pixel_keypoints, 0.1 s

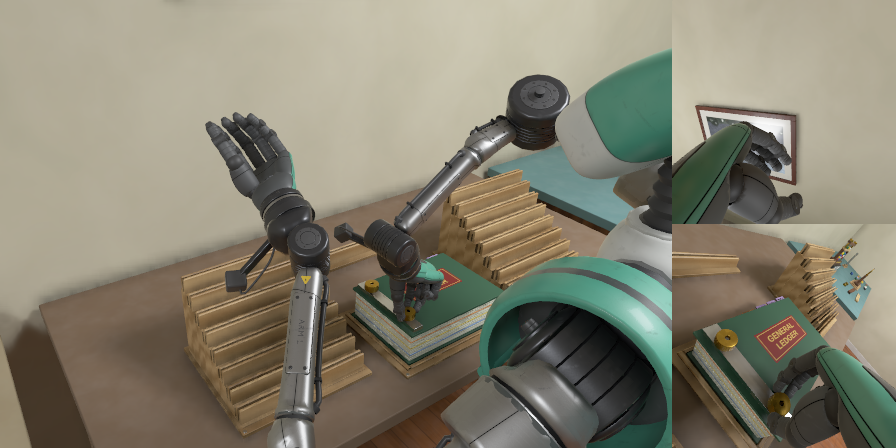R 129 155 1049, -1 87 48, 60 -38 71, 23, tips 15 27 124, 24 65 125, 5 67 126, -10 43 56, -22 42 51. L -159 -125 779, -61 -78 -11, -4 17 -98, 34, tips 15 -22 125, 21 -71 125, 4 -72 126, -13 -72 121, -28 -74 110. Base. Camera 738, 2 -88 -48

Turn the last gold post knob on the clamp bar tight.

R575541500569638493571612507t500494500i500507500m500507499r500499502l501499500 L438465500379362503388361497t500500500i500500500m500499500l500500500 B500500500
